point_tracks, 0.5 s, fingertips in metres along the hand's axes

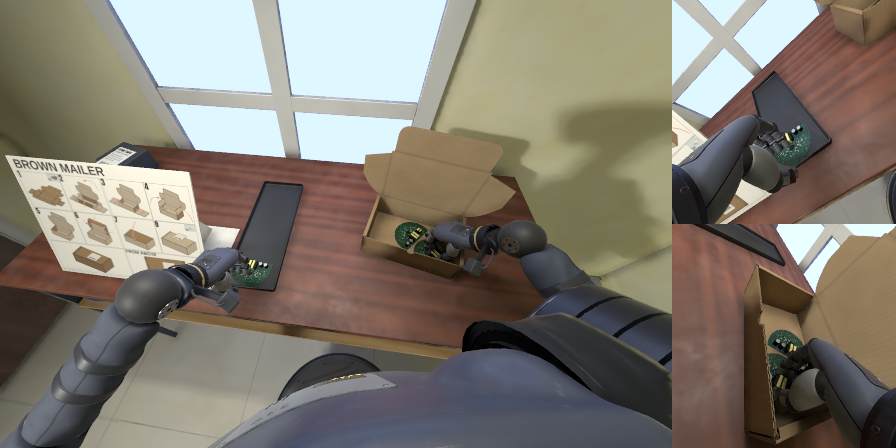R 272 80 641, -1 58 82, -60 -66 46, 15, tips 15 31 125, 21 61 126, 4 61 125, -13 61 121, -27 57 109. L -229 130 547, 0 57 82, -18 81 -56, 32, tips 15 -23 125, 21 -70 126, 4 -70 125, -12 -71 121, -28 -73 110. Base. Head -16 54. Camera 1407, 0 -59 -81
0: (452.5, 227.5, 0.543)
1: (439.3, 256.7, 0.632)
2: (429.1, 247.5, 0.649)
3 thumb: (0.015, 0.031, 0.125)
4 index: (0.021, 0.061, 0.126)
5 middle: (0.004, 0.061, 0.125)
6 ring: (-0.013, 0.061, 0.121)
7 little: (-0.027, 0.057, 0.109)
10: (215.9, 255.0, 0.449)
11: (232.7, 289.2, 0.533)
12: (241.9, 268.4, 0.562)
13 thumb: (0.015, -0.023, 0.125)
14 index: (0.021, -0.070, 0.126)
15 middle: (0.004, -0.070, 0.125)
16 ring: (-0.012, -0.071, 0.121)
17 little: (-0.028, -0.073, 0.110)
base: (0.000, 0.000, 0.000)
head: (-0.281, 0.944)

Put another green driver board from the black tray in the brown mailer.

0: (452.3, 227.7, 0.543)
1: (441.1, 258.5, 0.630)
2: (427.3, 246.0, 0.652)
3 thumb: (0.015, 0.024, 0.125)
4 index: (0.021, 0.069, 0.126)
5 middle: (0.004, 0.069, 0.125)
6 ring: (-0.013, 0.068, 0.121)
7 little: (-0.027, 0.067, 0.109)
10: (215.9, 255.0, 0.449)
11: (232.7, 289.2, 0.533)
12: (241.9, 268.5, 0.562)
13 thumb: (0.015, -0.024, 0.125)
16 ring: (-0.012, -0.070, 0.121)
17 little: (-0.027, -0.073, 0.110)
